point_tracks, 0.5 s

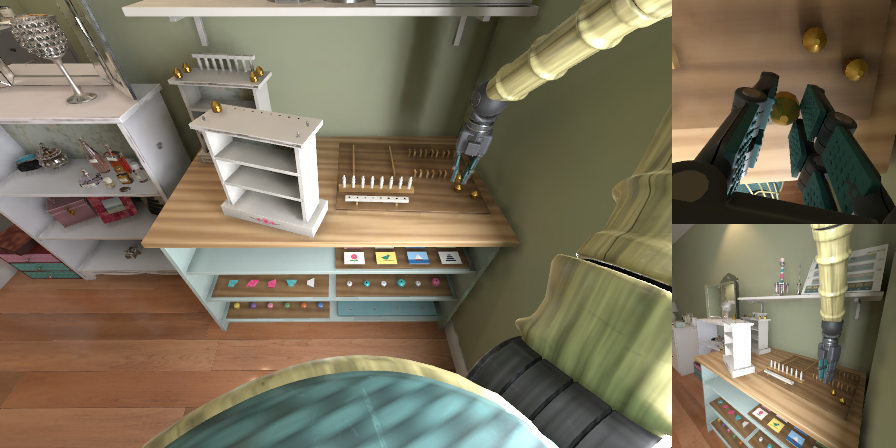R 388 -156 845, 0 70 72, 92 27 -27, 21. Base. Camera 615, 0 -69 -73
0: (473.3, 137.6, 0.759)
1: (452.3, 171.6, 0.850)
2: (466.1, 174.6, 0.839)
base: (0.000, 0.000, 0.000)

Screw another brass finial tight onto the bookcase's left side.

0: (491.2, 103.8, 0.673)
1: (468.2, 149.7, 0.746)
2: (481.1, 149.7, 0.748)
